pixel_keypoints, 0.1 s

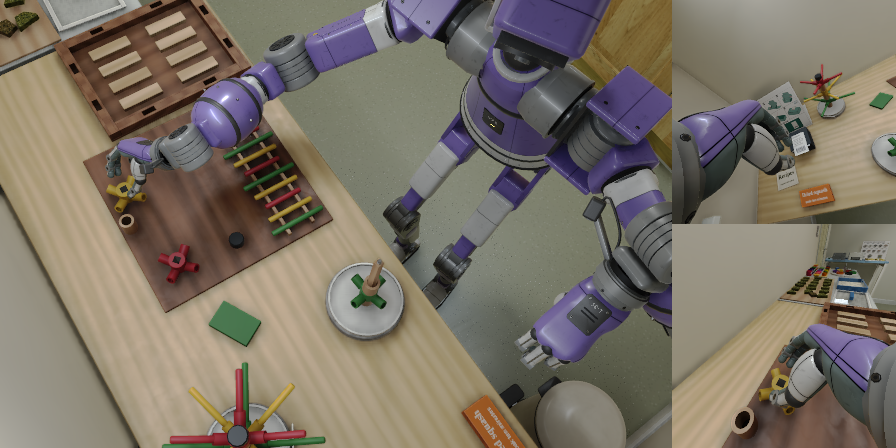R -438 -87 1306, -47 64 61, -64 -72 27, 46, tips 15 16 124, 24 77 125, 6 77 125, -10 40 66. L 267 152 844, -6 40 92, 72 -62 32, 14, tips 15 -32 124, 23 -61 125, 6 -61 125, -10 -40 66. Base. Camera 1266, 6 -40 -92

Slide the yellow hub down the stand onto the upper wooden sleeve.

R304377504294452505279421505t500499500m500500500r500500500 L734633500707654501689683499t500500500i500500500m500500500r500500500 B500500500
